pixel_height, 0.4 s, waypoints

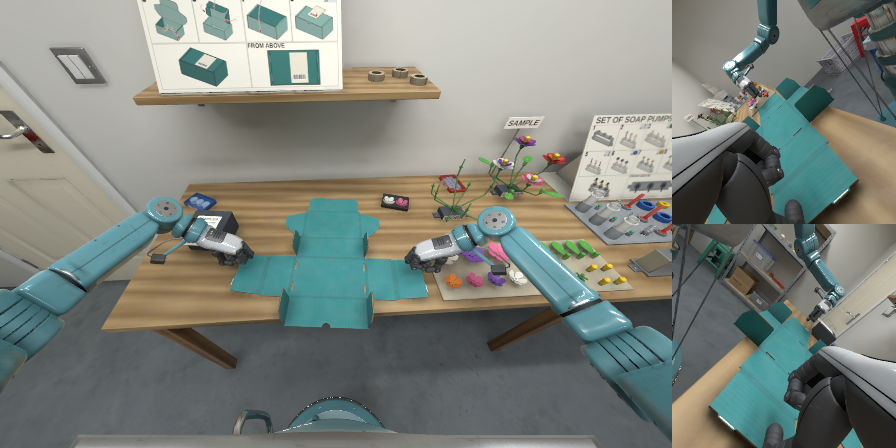R 218 539 317, -16 99 1, -99 -16 3, 7, tips 16 17 107, 20 35 72, 6 44 74. L -259 539 335, 17 99 0, -99 17 4, 7, tips 16 -17 107, 20 -35 72, 6 -43 74. Base. Head 0 48. Camera 585, 0 74 67, 100 0 0

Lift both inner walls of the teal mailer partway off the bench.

R414276005500500509500t500500500i500500501m500500500 L244271006499500492501t500500500i500500500m500500500 B500500500 E500499
